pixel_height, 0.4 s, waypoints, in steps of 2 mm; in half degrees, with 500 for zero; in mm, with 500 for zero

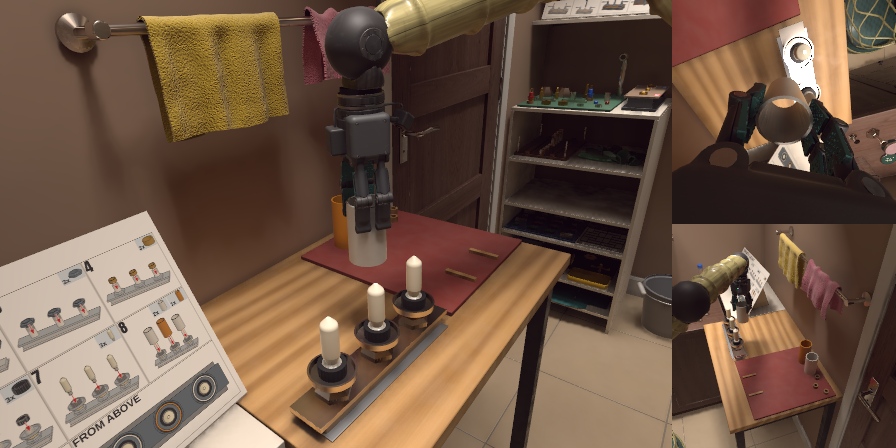R 29 251 602, 0 100 0, 25 0 -97, 56. Camera 1315, -2 41 91, 100 6 0

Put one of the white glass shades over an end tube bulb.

R325233546500500500489
